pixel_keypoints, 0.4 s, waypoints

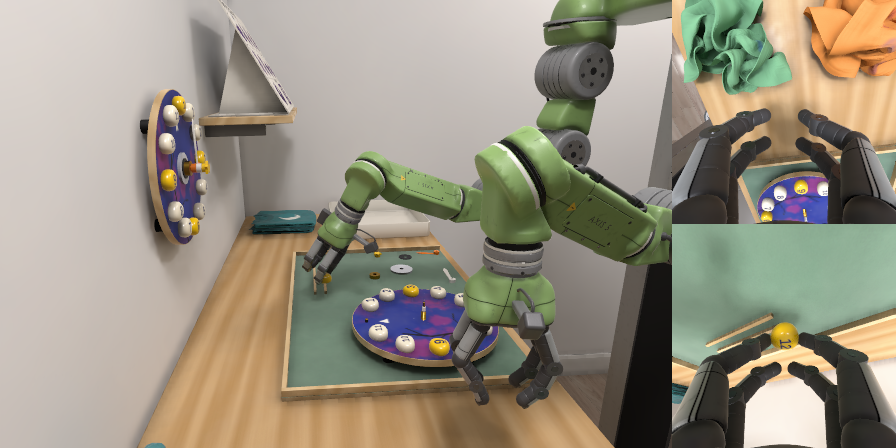R -41 103 1012, -42 79 44, -40 27 -87, 27, tips 19 -20 146, 18 23 147, -18 12 144, -18 -11 144. L 193 189 534, 2 96 29, -99 -1 12, 29, tips 19 23 147, 18 -23 146, -18 -23 146, -18 22 146. Base. Camera 463, -2 -96 -29

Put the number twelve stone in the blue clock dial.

R521522362514581387500587412t500507497i500488496m500499499r500501500 L669600501641736501680740501t500499500i500501500m500501500r500500500 B500500500
